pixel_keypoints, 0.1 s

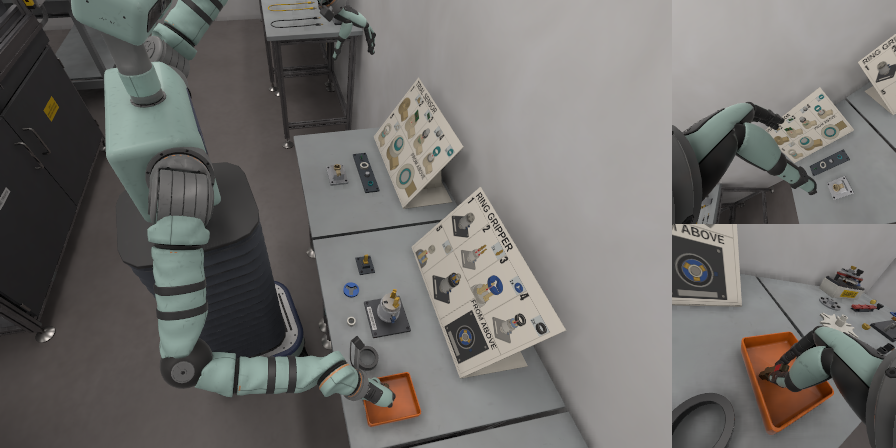R 120 403 860, 26 30 92, 78 50 -38, 1, tips 12 29 104, 13 47 106, 5 37 58. L 44 -424 873, -2 62 78, -92 29 -26, 81, tips 13 10 103, 18 -89 104, 3 -90 105. Base. Camera 960, 2 -63 -78

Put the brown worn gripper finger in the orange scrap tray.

R538762505543748503547754506t501504499i500495499m500500500 L520163500498249500534239500 B500500500
